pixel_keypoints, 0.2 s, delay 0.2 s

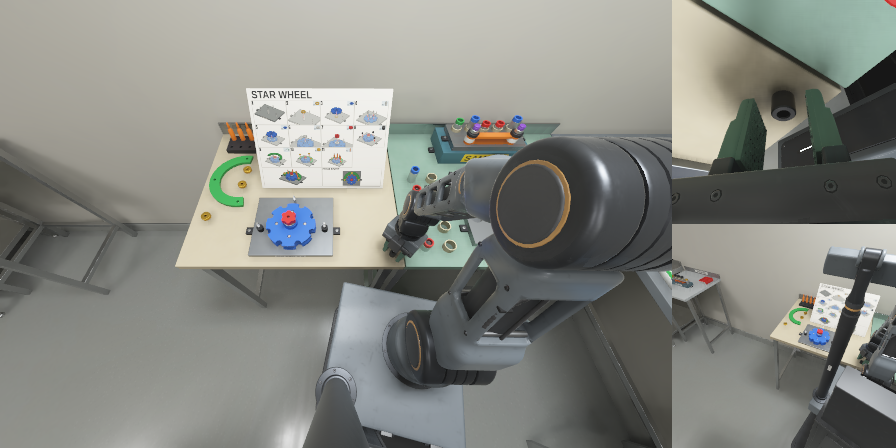R 170 76 660, -12 59 80, 71 61 -35, 36. Base. Head 12 60. Camera 638, 0 -50 -87

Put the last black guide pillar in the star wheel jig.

R572505515549531513564550513
